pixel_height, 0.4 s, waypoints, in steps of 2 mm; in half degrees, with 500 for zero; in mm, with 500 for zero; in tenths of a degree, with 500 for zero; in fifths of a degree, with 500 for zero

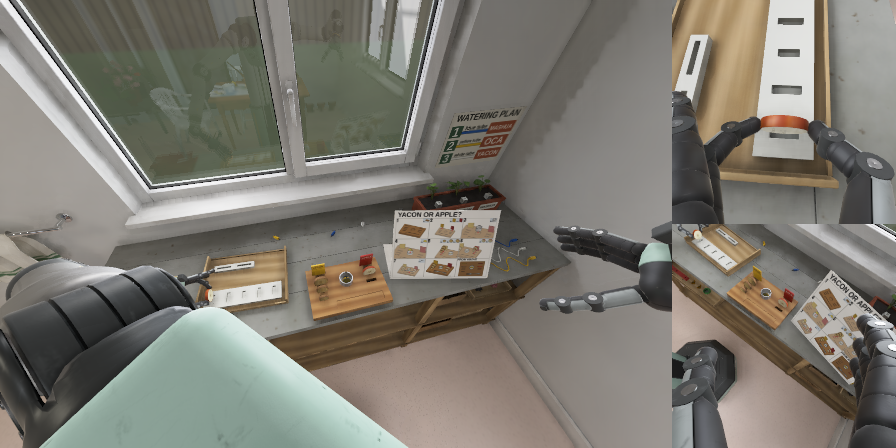R 399 341 216, -51 66 55, 59 -19 78, 126, tips 0 -75 145, 23 74 147, 0 74 147, -23 74 147. L -494 800 395, 65 74 20, 18 10 -98, 43, tips 0 32 145, 23 -90 140, 0 -29 146, -23 -89 140. Base. Head 31 46. Camera 1637, 0 72 69, 100 0 0

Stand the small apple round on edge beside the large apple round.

R561269648 L217285447499483500486t500495499i500497497m500507498r500500500 B500500500
